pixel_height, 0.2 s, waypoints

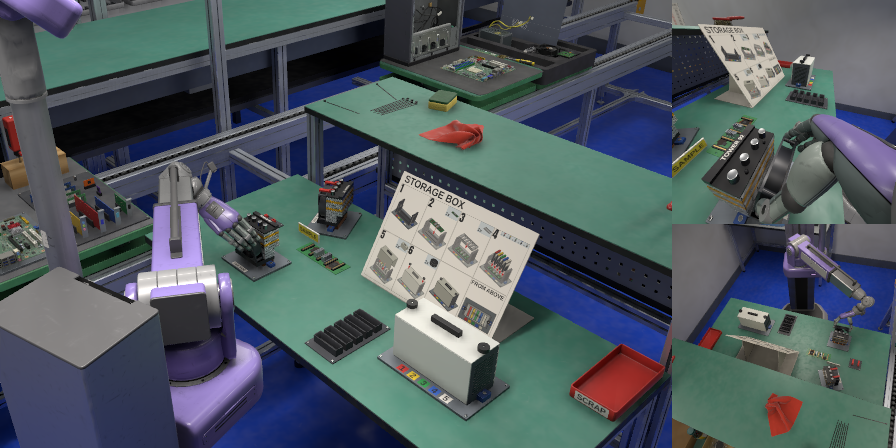R -243 1051 1700, 39 83 39, 67 4 -74, 89, tips 16 -3 122, 21 102 119, 4 100 123, -12 97 120, -28 96 101. Base. Camera 1165, 0 52 86, 100 0 0

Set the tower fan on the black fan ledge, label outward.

R244230113496500503485t500514501i500495501m500493500l500500500 B500499500
